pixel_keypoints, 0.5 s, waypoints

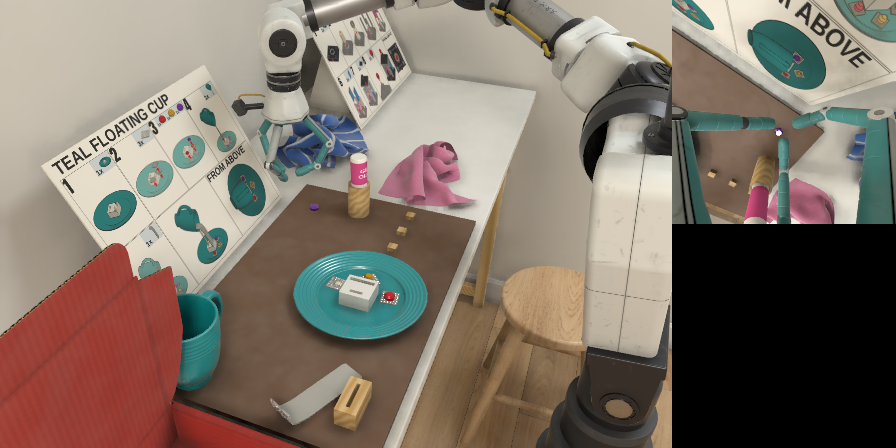R -91 -75 1213, 0 83 56, 31 -54 78, 25, tips 0 -19 167, 17 9 168, -17 10 167. Base. Camera 689, 0 -82 -57

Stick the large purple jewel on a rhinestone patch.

R476396526473486522481466526t500500500i500500500m500500500 B500500500
